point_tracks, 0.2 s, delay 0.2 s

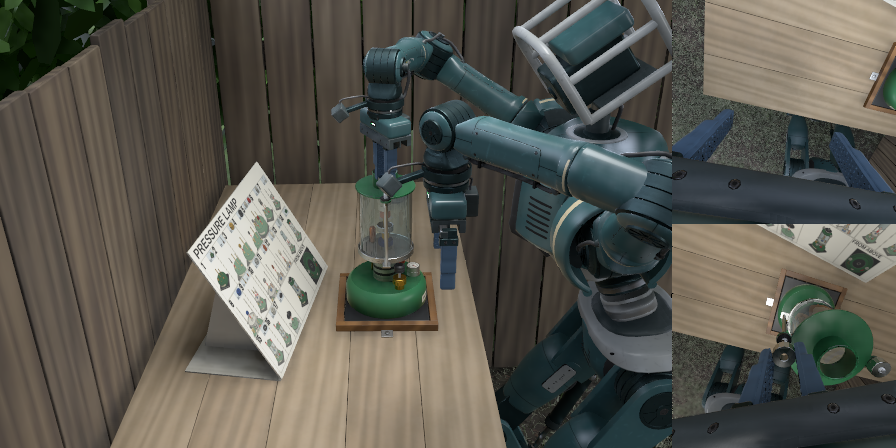R 92 -91 1394, 3 89 45, -44 -39 81, 25. L 160 53 1098, 4 89 45, 4 -45 89, 110. Base. Camera 881, -4 -89 -45
0: (383.8, 113.4, 1.340)
1: (390.1, 178.7, 1.376)
2: (378.3, 170.6, 1.412)
10: (445.0, 184.7, 1.044)
11: (439.1, 238.1, 1.156)
12: (447.0, 281.7, 1.040)
base: (0.000, 0.000, 0.000)

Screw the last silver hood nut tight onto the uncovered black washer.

0: (383.9, 115.0, 1.341)
1: (388.7, 179.0, 1.382)
2: (380.1, 173.1, 1.408)
10: (445.0, 184.8, 1.044)
11: (439.1, 238.2, 1.156)
12: (447.0, 281.8, 1.041)
